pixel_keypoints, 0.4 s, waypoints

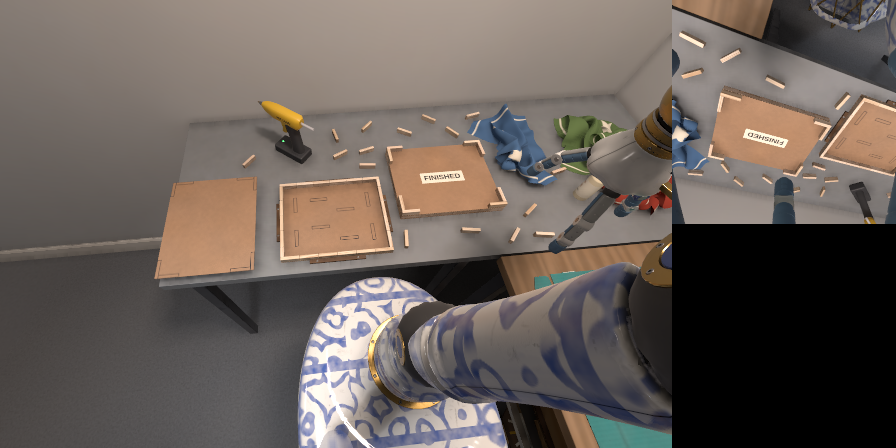R 377 -27 496, -2 47 88, -100 -7 1, 142, tips 0 -82 147, 71 41 147, -71 41 147. Base. Head -6 60. Camera 703, 0 -50 -87

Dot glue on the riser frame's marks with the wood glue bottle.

R800354589775455567688389593 B500500500
